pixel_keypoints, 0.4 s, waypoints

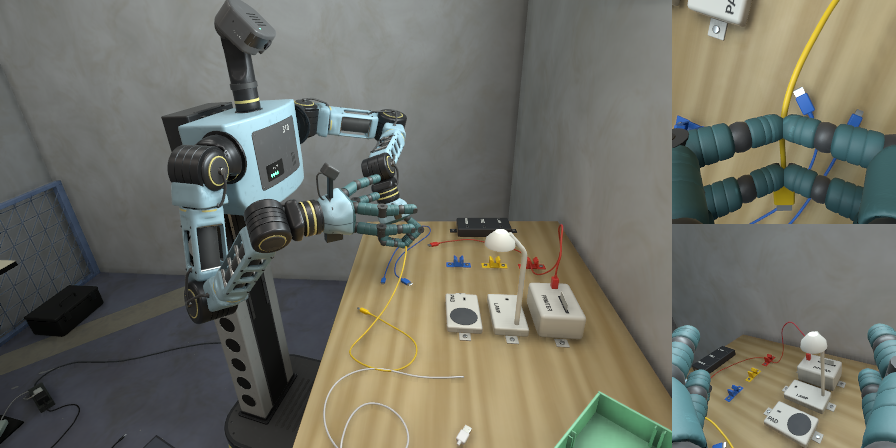R 96 -38 696, 93 -19 30, 36 47 -81, 112, tips 19 -66 131, 19 66 131, -19 66 131, -19 -66 131. L 181 63 1022, 34 92 18, -94 34 5, 0, tips 19 5 110, 19 -7 110, -19 -6 109, -19 6 109. Base. Camera 617, -11 -90 -43

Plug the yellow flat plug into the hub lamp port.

R489485501536445501571492501 L568448563583509526590506528t500488489i500518483m500516485r500484485 B500500500
